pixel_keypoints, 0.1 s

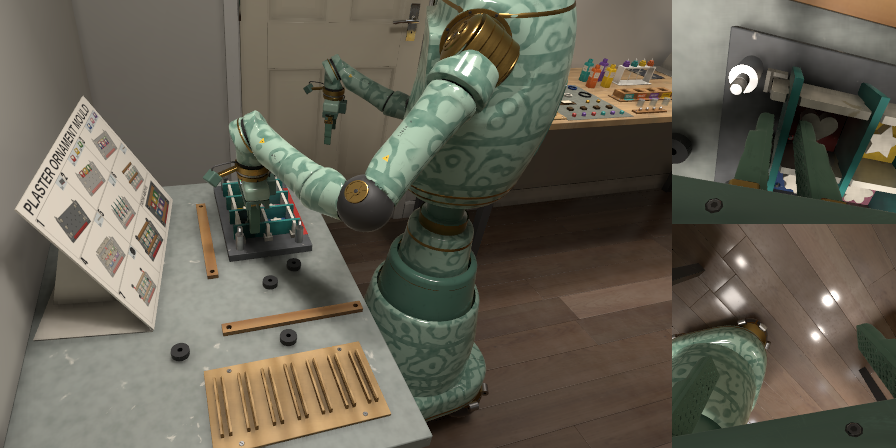R -19 -299 1614, -8 81 58, 13 -56 82, 110. L -177 0 1058, -8 82 57, -30 -57 76, 18. Base. Camera 679, 8 -81 -58

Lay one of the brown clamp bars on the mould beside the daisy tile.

R496311500 L416414482415478489419499477 B500500500
